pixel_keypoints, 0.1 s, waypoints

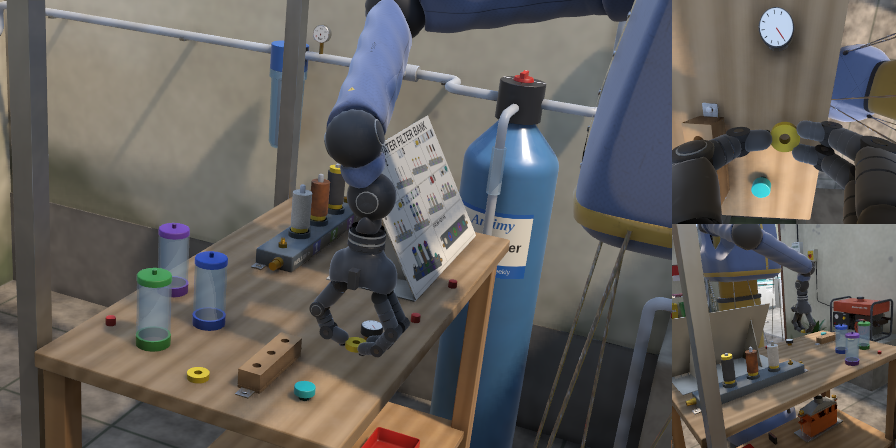R 32 202 1621, -9 93 35, 91 22 -35, 25, tips 0 -25 158, 15 24 160, -15 21 160. Base. Camera 798, 8 -93 -35

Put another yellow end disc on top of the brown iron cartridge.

R510532536496626534512632537t500504499i500496499m500496499 B500500500
